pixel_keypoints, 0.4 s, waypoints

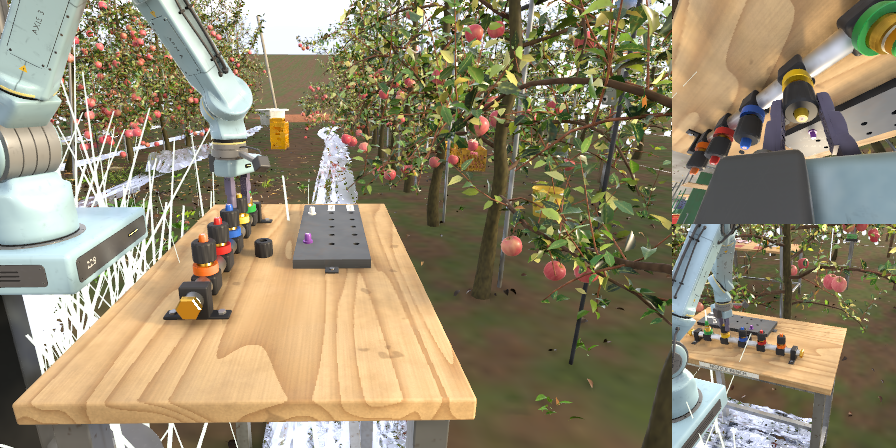R -206 -46 855, 0 96 30, 45 -27 85, 33. Camera 1155, 0 -95 -30

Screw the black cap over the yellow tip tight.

R390375512384465532406462493
